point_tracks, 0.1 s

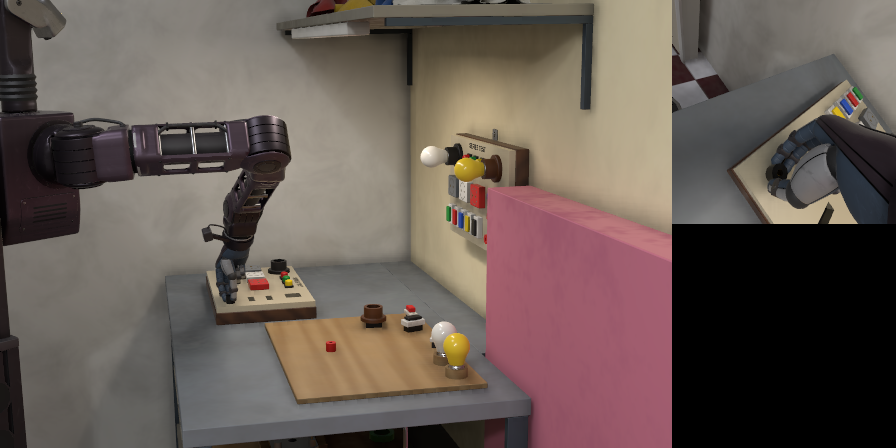R -221 150 2004, 12 99 -3, -43 8 90, 12, tips 10 26 104, 20 50 105, 5 51 104, -8 34 48, -18 35 43. Base. Camera 564, -2 -98 -18
0: (222.4, 237.9, 2.007)
1: (231.5, 294.9, 1.990)
2: (226.5, 295.0, 2.018)
3: (0.010, 0.026, 0.104)
4: (0.020, 0.050, 0.105)
5: (0.005, 0.051, 0.104)
6: (-0.008, 0.034, 0.048)
7: (-0.018, 0.035, 0.043)
base: (0.000, 0.000, 0.000)

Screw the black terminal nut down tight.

0: (227.9, 237.6, 2.010)
1: (228.7, 295.2, 1.994)
2: (229.7, 294.9, 2.014)
3: (0.016, 0.046, 0.097)
4: (0.018, 0.043, 0.102)
5: (0.005, 0.043, 0.101)
6: (-0.009, 0.035, 0.047)
7: (-0.018, 0.034, 0.044)
